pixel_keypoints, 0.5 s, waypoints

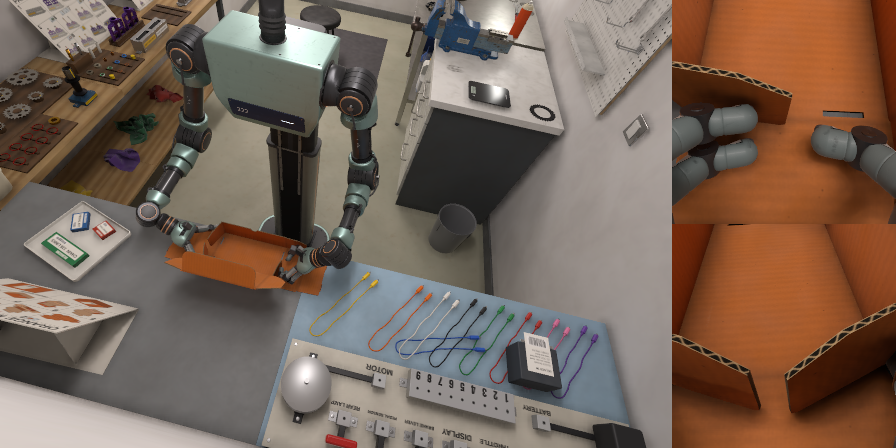R -414 88 1152, 80 50 33, -25 78 -57, 126, tips 0 -92 135, 12 75 145, -12 75 146. L -176 141 1141, -76 23 61, 22 -80 56, 30, tips 0 25 129, 12 -23 130, -12 -23 130. Base. Camera 1914, 10 -55 -83

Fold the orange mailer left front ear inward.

R347512502389512501369565503t500524512i500475506m500487504 L497544514472546511468560516t500501500i500500501m500500500 B500500500
